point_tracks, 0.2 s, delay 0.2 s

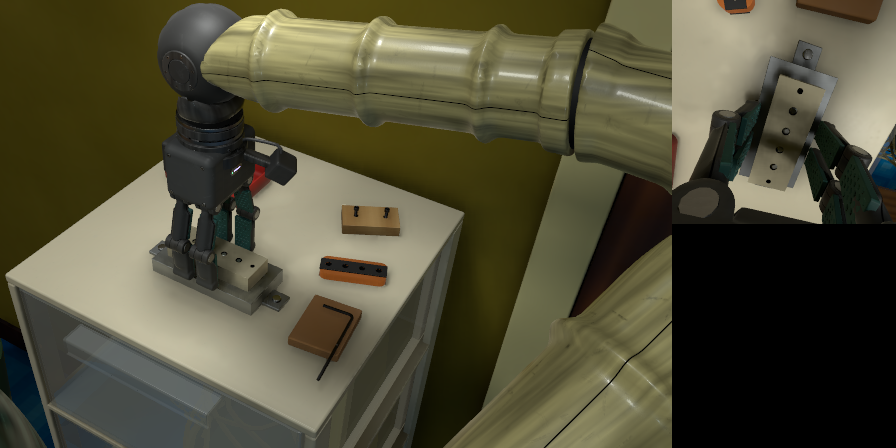R -131 29 793, -8 78 63, -46 53 -71, 58. Camera 1446, 7 -78 -63
0: (210.6, 157.2, 0.718)
1: (234.3, 230.3, 0.821)
2: (192.3, 270.3, 0.765)

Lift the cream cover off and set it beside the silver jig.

0: (211.5, 156.6, 0.718)
1: (220.2, 243.9, 0.800)
2: (209.5, 254.2, 0.786)
